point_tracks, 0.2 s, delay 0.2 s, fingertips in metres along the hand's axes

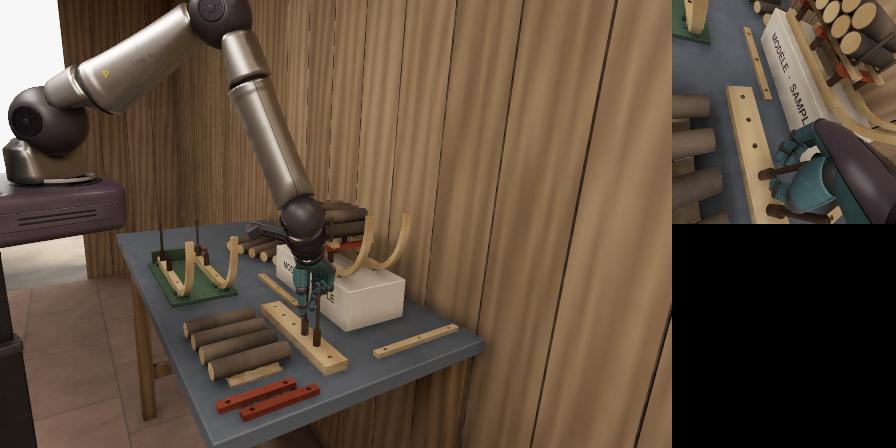R -64 174 860, -6 99 15, 20 -14 97, 19, tips 15 31 124, 24 66 125, 6 65 125, -10 40 66, -21 39 59. Base. Camera 465, 4 -97 -24
0: (307.7, 250.4, 0.841)
1: (302.0, 309.3, 0.841)
2: (307.1, 303.0, 0.879)
3 thumb: (0.015, 0.031, 0.124)
4 index: (0.024, 0.066, 0.125)
5 middle: (0.006, 0.065, 0.125)
6 ring: (-0.010, 0.040, 0.066)
7 little: (-0.021, 0.039, 0.059)
base: (0.000, 0.000, 0.000)

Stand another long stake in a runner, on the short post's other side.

0: (306.8, 263.3, 0.847)
1: (301.0, 322.3, 0.845)
2: (306.7, 314.7, 0.887)
3 thumb: (0.015, 0.028, 0.125)
4 index: (0.024, 0.066, 0.126)
5 middle: (0.006, 0.066, 0.126)
6 ring: (-0.010, 0.040, 0.067)
